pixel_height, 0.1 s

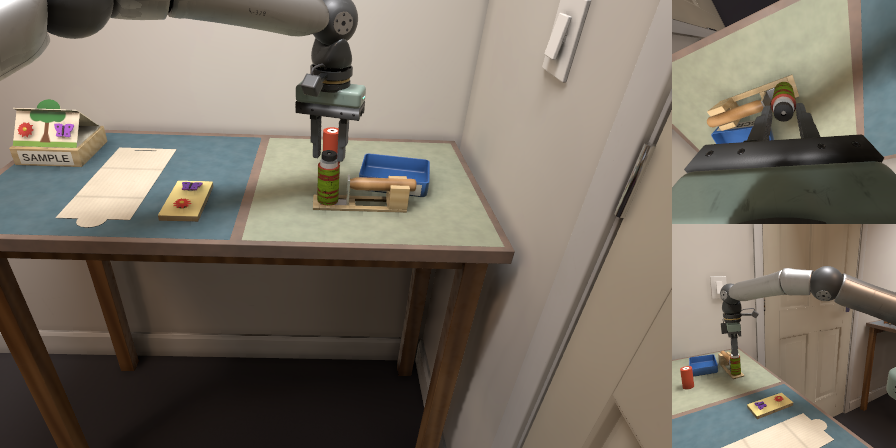R 1 357 781, 0 100 0, -97 0 25, 35. Base. Camera 466, 2 55 84, 100 -4 0

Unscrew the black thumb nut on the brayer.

R328151109500500500500 B500500500
